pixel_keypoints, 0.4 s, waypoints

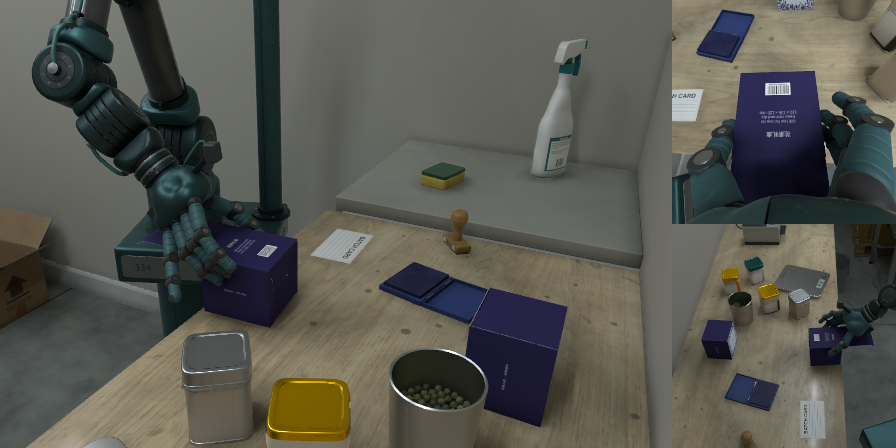R -145 41 817, 67 74 8, -36 42 -84, 98, tips 0 -67 144, 35 62 147, 12 49 148, -12 49 148, -35 104 128. Camera 462, 2 -91 -40

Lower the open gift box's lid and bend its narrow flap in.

R359424388427484441400561470t500503501i500500500m500497500r500496500l500500500
